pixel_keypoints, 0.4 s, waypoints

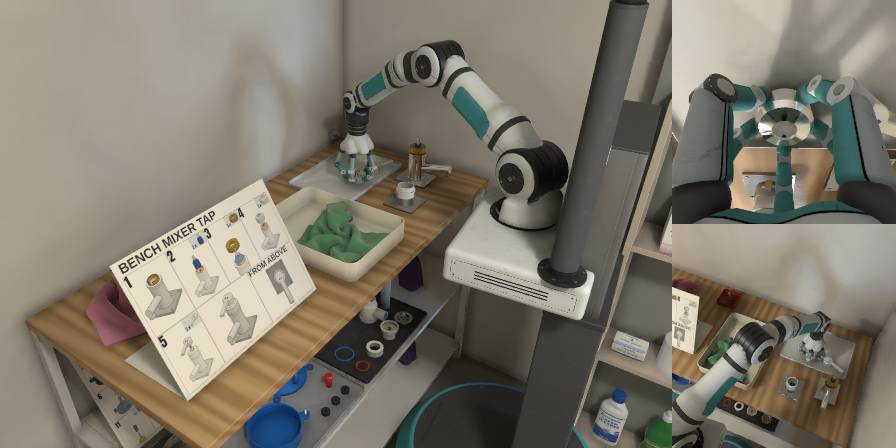R 67 -160 1851, 1 85 53, 100 -2 2, 52, tips 0 -33 145, 32 -10 145, 21 27 145, -20 28 145, -32 -10 145. Base. Camera 871, -1 -85 -53

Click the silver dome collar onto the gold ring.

R526335475516388476534388475t500530483i459514472m474466473r526465472l541514471
